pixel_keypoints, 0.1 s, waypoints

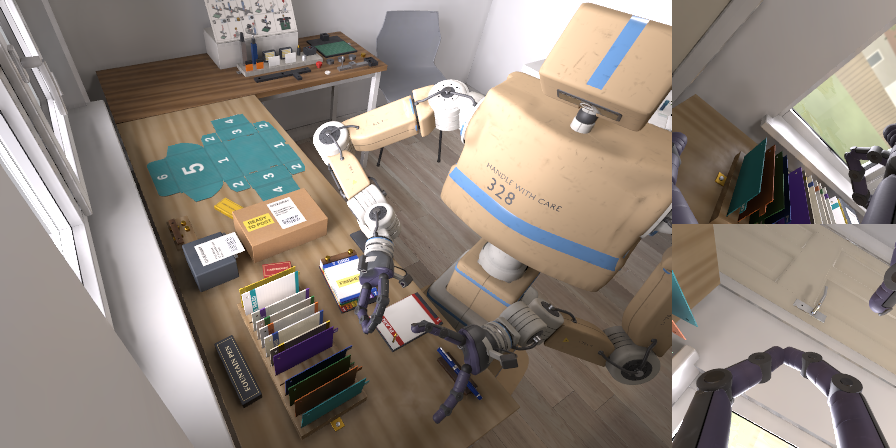R 62 187 730, -17 81 -56, 47 -43 -77, 0, tips 0 -6 145, 0 4 146. L 157 268 701, -89 30 -34, -25 -95 -19, 126, tips 0 91 136, 0 -90 136. Base. Camera 914, 7 -69 -72

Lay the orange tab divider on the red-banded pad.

R543565509539651506551648510t500502499i500495497 L639684499i500500500 B501500500
